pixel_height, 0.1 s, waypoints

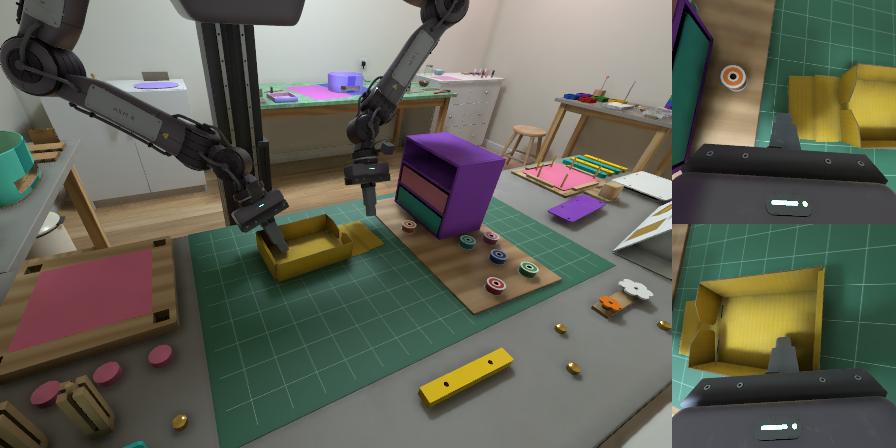R -101 438 547, 49 83 -27, -75 25 -61, 0. L 111 411 675, 15 86 -49, -89 -10 -44, 0. Base. Camera 455, 3 56 83, 100 -5 0

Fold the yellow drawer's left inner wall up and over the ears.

R281248011500500501500 L369210045500500500501 B500500500
